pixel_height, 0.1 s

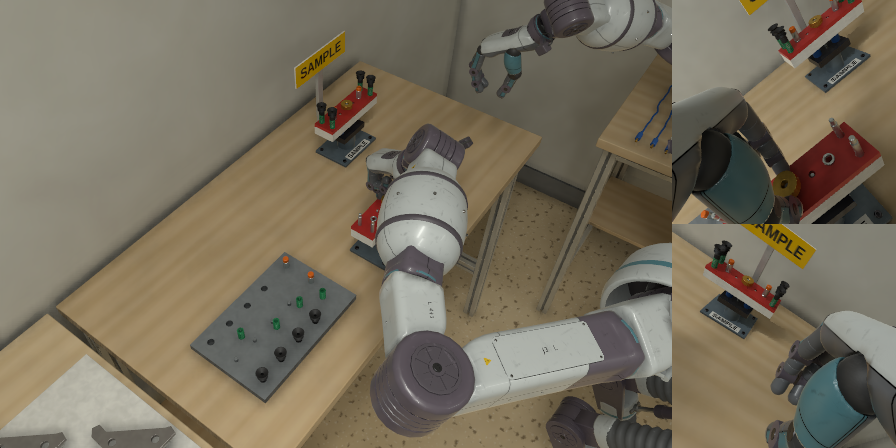R 363 884 1210, 0 100 0, -80 0 59, 28, tips 21 34 153, 34 82 155, 9 82 154. L 109 974 935, 0 100 1, 69 1 -73, 12, tips 22 -35 153, 23 -80 155, 9 -55 80. Camera 1123, 0 75 66, 100 0 0

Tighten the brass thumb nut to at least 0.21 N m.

R491086239500500500501t500500500i500500500m500500500 L386197149500500500507t500504500i500496500m500500503
